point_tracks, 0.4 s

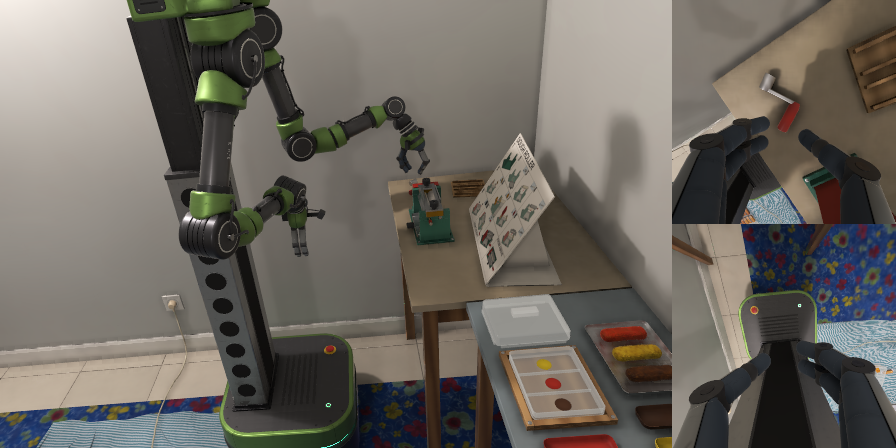R -103 74 1540, 11 88 47, -2 47 -88, 28, tips 0 -23 146, 12 22 147, -12 22 147. L 280 -199 1799, 14 78 61, 80 27 -53, 32, tips 0 25 146, 12 -24 147, -12 -24 146. Base. Camera 1659, -12 -86 -50
0: (296.0, 212.4, 1.484)
1: (302.3, 242.9, 1.561)
2: (301.1, 251.0, 1.518)
3: (0.000, -0.023, 0.146)
4: (0.012, 0.022, 0.147)
5: (-0.012, 0.022, 0.147)
10: (411.4, 138.4, 1.726)
11: (419.2, 169.4, 1.785)
12: (406.5, 166.3, 1.813)
13: (0.000, 0.025, 0.146)
14: (0.012, -0.024, 0.147)
15: (-0.012, -0.024, 0.146)
base: (0.000, 0.000, 0.000)

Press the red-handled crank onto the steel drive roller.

0: (296.0, 212.6, 1.484)
1: (302.4, 243.0, 1.562)
2: (301.1, 251.2, 1.519)
10: (410.4, 142.6, 1.781)
11: (418.1, 172.5, 1.841)
12: (405.6, 169.4, 1.868)
13: (0.000, 0.025, 0.145)
14: (0.012, -0.025, 0.146)
15: (-0.012, -0.025, 0.147)
